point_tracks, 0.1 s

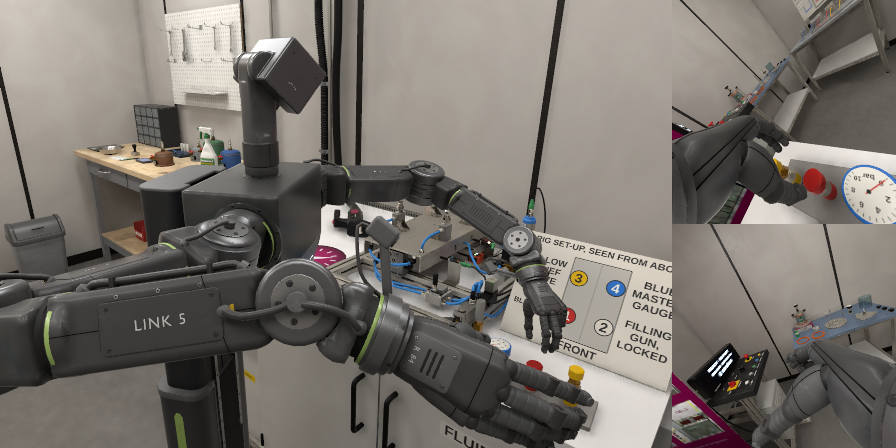R 162 124 392, 79 26 55, 48 29 -83, 81, tips 13 -10 103, 18 89 104, 3 90 105, -11 90 102, -24 88 86. L 405 233 914, 2 99 16, -13 -16 98, 52, tips 12 -7 105, 20 -72 105, 5 -72 105, -8 -34 56, -18 -33 50. Base. Camera 650, 0 -94 -33
0: (429.3, 353.8, 0.326)
1: (480.3, 338.6, 0.434)
2: (578.0, 403.6, 0.351)
3: (0.013, -0.010, 0.103)
4: (0.018, 0.089, 0.104)
5: (0.003, 0.090, 0.105)
6: (-0.011, 0.090, 0.102)
7: (-0.024, 0.088, 0.086)
10: (540.4, 281.5, 0.895)
11: (527.6, 332.4, 0.949)
12: (547.9, 347.0, 0.879)
13: (0.012, -0.007, 0.105)
14: (0.020, -0.072, 0.105)
15: (0.005, -0.072, 0.105)
16: (-0.008, -0.034, 0.056)
17: (-0.018, -0.033, 0.050)
base: (0.000, 0.000, 0.000)

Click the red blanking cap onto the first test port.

0: (429.7, 353.8, 0.326)
1: (480.6, 338.6, 0.434)
2: (578.4, 403.6, 0.351)
10: (537.4, 298.5, 0.906)
11: (525.0, 347.8, 0.961)
12: (544.8, 363.4, 0.890)
13: (0.013, -0.007, 0.104)
14: (0.020, -0.071, 0.105)
16: (-0.008, -0.034, 0.055)
17: (-0.017, -0.033, 0.050)
